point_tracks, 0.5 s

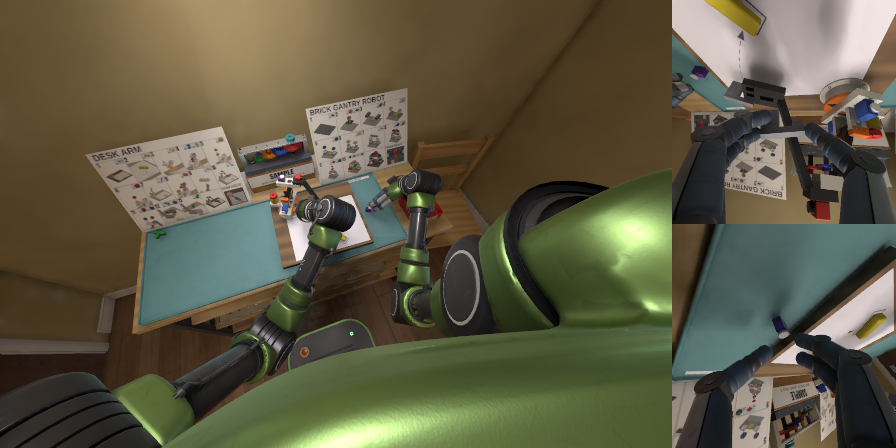R 148 -84 862, -60 36 71, -40 64 -66, 25, tips 0 -22 146, 12 20 147, -12 20 147. L -63 -58 749, 4 -16 99, -100 3 5, 41, tips 0 31 145, 12 -22 145, -12 -32 147. Base. Camera 771, 0 -50 -87
0: (398.6, 186.4, 0.777)
1: (375.1, 198.0, 0.877)
2: (371.8, 204.7, 0.848)
3: (0.000, -0.022, 0.146)
4: (0.012, 0.020, 0.147)
5: (-0.012, 0.020, 0.147)
10: (310.8, 209.4, 0.631)
11: (307.0, 206.0, 0.750)
12: (325.2, 205.3, 0.748)
13: (0.000, 0.031, 0.145)
14: (0.012, -0.022, 0.145)
15: (-0.012, -0.032, 0.147)
base: (0.000, 0.000, 0.000)

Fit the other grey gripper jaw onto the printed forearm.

0: (398.7, 186.4, 0.777)
1: (375.1, 198.0, 0.877)
2: (371.9, 204.6, 0.848)
3: (0.000, -0.022, 0.145)
10: (336.6, 200.5, 0.677)
11: (331.6, 206.1, 0.798)
12: (344.7, 209.8, 0.793)
13: (0.000, 0.028, 0.145)
14: (0.012, -0.025, 0.146)
15: (-0.012, -0.024, 0.146)
